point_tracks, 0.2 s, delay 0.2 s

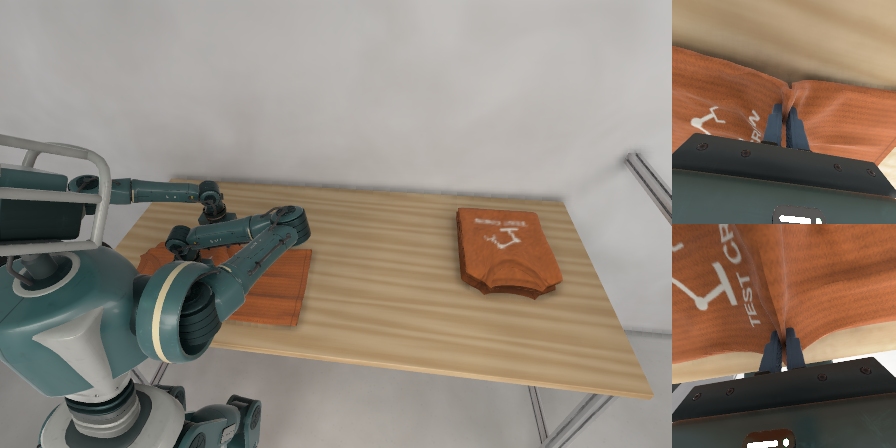R -394 197 1117, 3 75 66, 99 6 -12, 8. L -368 64 1266, 4 74 67, 99 7 -14, 8. Base. Camera 1751, -4 -74 -67
0: (189.4, 262.4, 1.037)
1: (196.7, 289.6, 1.119)
2: (205.7, 290.4, 1.115)
10: (215.7, 215.0, 1.186)
11: (228.6, 242.6, 1.264)
12: (220.7, 241.9, 1.268)
base: (0.000, 0.000, 0.000)

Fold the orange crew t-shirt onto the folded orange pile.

0: (184.4, 251.6, 1.009)
1: (192.8, 280.4, 1.090)
2: (200.8, 281.1, 1.087)
10: (212.7, 204.1, 1.158)
11: (225.5, 233.1, 1.236)
12: (218.3, 232.5, 1.239)
